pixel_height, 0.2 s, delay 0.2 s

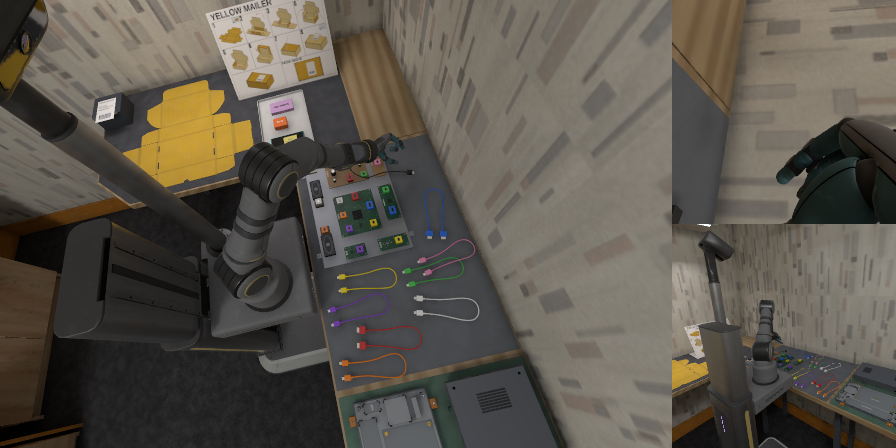R 96 797 568, 67 73 -10, 42 -26 87, 24, tips 12 13 104, 12 65 105, 5 36 62. Base. Camera 903, -11 91 39, 99 12 0

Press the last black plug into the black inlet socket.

R404161065474469500499t500500500i500501500m500500500 B500500500
